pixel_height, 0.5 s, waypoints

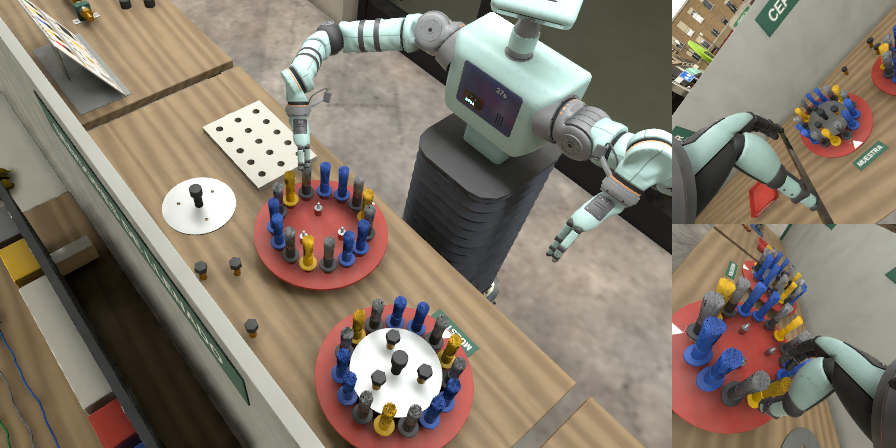R -39 1080 1015, 0 100 0, 5 0 -100, 52, tips 13 7 104, 20 73 105, 5 72 105. L 473 831 591, 0 100 0, 78 0 63, 81, tips 13 10 103, 18 -89 104, 3 -90 105. Base. Camera 1291, 4 80 59, 100 -4 0

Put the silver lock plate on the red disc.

R261147218500566500498t499501500i500498500m501499501 L568239459 B500500500
